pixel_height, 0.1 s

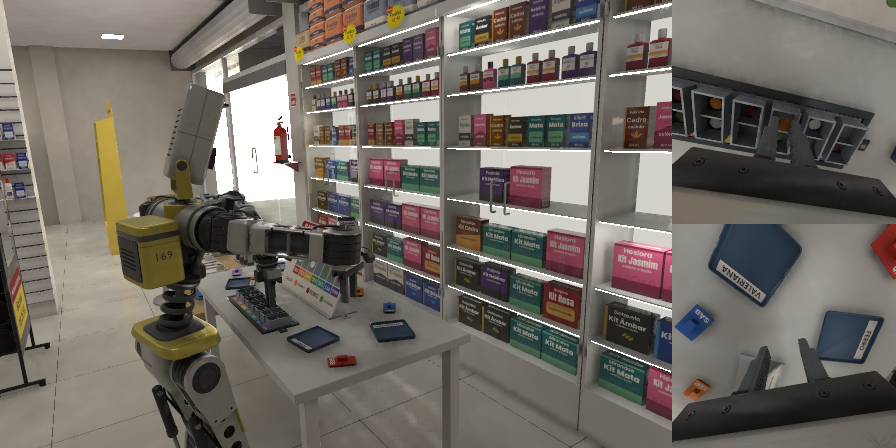R 15 489 1288, 0 100 0, -51 0 -86, 40. L -242 546 1425, 0 100 0, 49 0 -87, 16. Base. Camera 589, -1 20 98, 100 5 0

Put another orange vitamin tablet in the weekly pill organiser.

R348295101 L270300042500500500497 B500500500
